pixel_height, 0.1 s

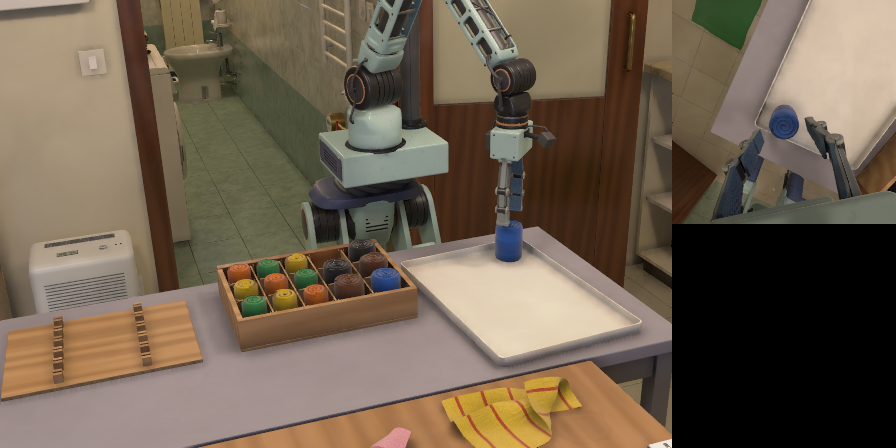R 329 685 1666, 0 100 0, -48 1 -88, 74. Base. Camera 801, -2 39 92, 100 5 0

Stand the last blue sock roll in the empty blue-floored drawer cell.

R509211111 B500500500
